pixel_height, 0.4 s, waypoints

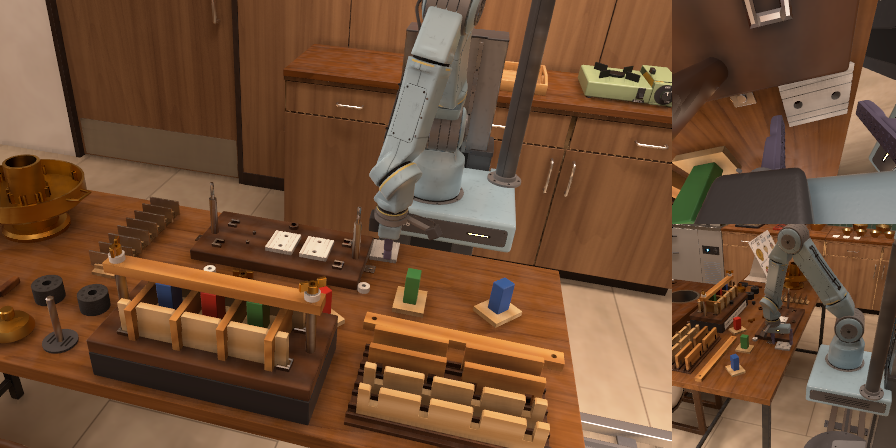R 144 675 1022, 2 99 10, 21 -10 97, 72. Base. Camera 704, 3 51 86, 100 -5 0

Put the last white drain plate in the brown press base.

R387255018
